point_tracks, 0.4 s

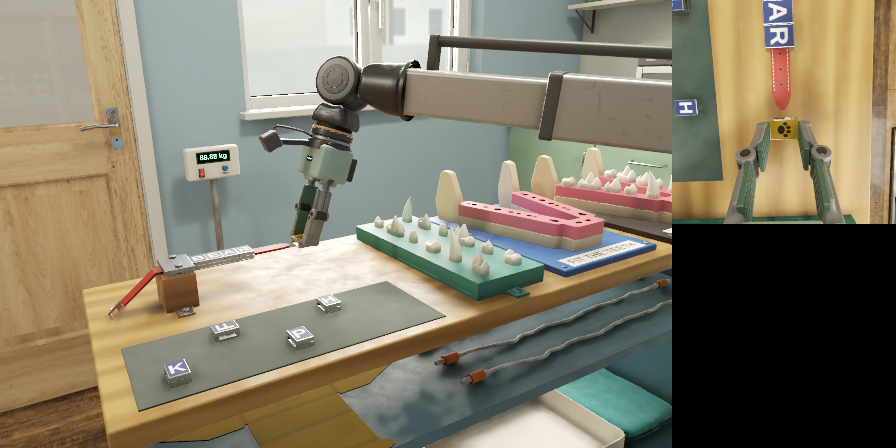R -46 12 805, -26 96 12, -47 -24 85, 29. Base. Camera 306, -4 -96 -28
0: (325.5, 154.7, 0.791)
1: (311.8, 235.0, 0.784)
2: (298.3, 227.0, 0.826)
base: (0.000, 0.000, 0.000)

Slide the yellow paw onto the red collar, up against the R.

0: (310.0, 156.6, 0.779)
1: (292.0, 235.7, 0.784)
2: (286.7, 232.3, 0.802)
